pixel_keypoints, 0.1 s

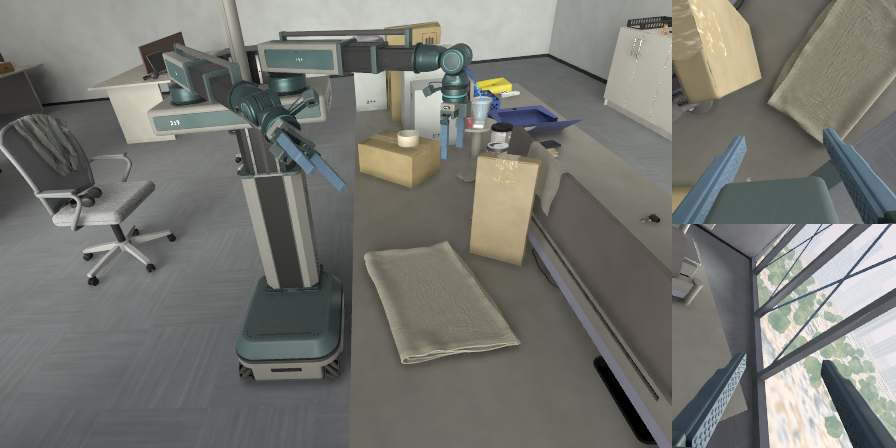R -18 -80 677, 54 64 -55, -55 -23 -80, 78. L 327 -212 1134, 11 84 53, -64 47 -61, 80. Camera 848, -10 -84 -53

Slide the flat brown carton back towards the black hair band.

R454372500504441500471413500 L598326503588398504606380502
